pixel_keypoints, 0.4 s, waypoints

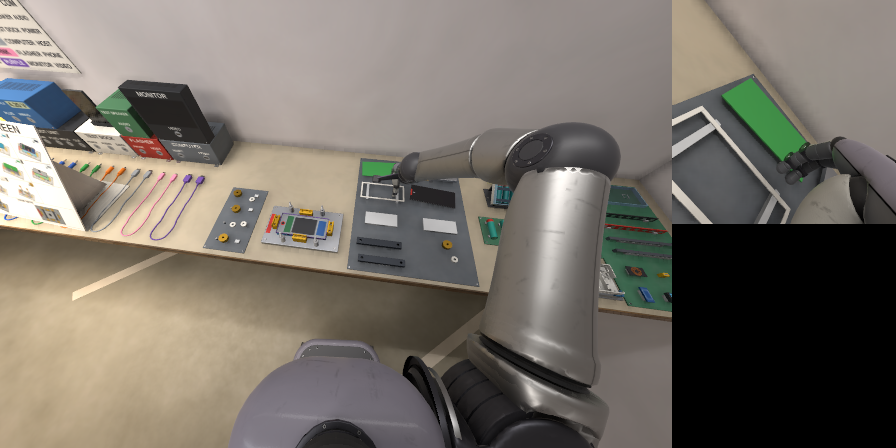R 190 -124 732, 1 53 85, 15 -84 52, 59, tips 13 4 104, 19 76 105, 5 76 105, -8 34 55. Base. Head 2 58. Camera 597, 0 -53 -85

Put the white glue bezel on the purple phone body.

R564409532556461532555438523t500502500i500498500m500498500r500500500
